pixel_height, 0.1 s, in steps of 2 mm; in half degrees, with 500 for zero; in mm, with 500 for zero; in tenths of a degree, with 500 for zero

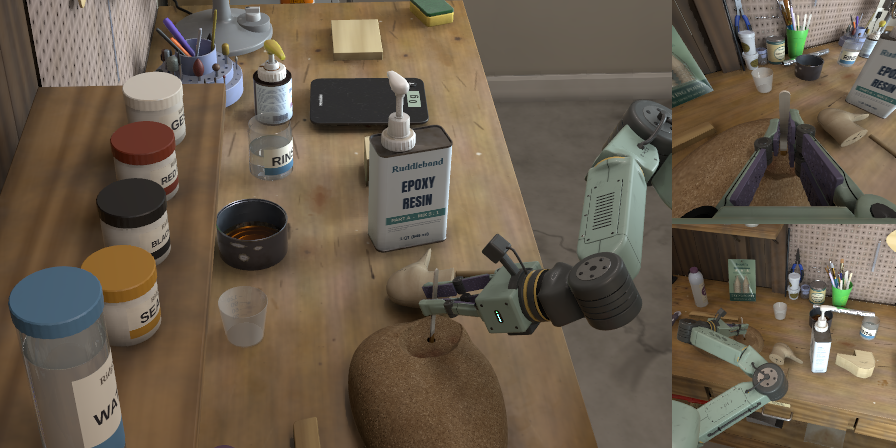R 128 948 1119, -74 47 48, 54 -1 84, 8. Base. Camera 1980, 0 59 81, 100 0 0

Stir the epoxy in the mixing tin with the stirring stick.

R433301516500500500492 B500500500
